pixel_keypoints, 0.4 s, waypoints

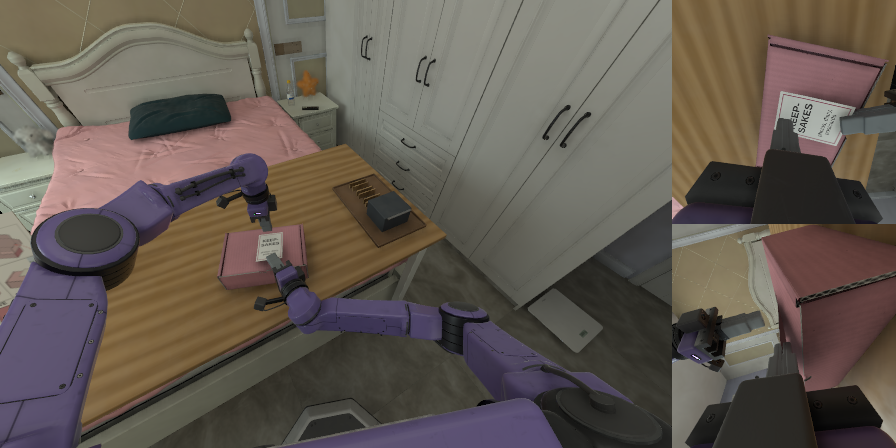R -185 103 700, -57 -51 64, 3 77 64, 0. L -213 9 741, 0 67 75, 16 74 -66, 0. Base. Head -9 48. Camera 688, 0 -67 -75

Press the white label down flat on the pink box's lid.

R454593499436549504437553496 L423471532432516524433506532
